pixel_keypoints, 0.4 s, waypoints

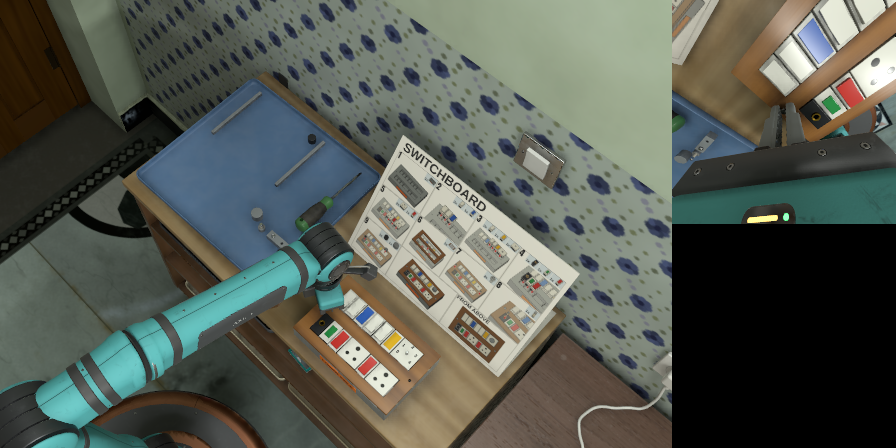R -21 154 1548, 0 47 88, 27 85 -45, 8. Camera 1500, 0 -47 -88

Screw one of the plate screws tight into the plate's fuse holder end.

R488575500492607498484617502
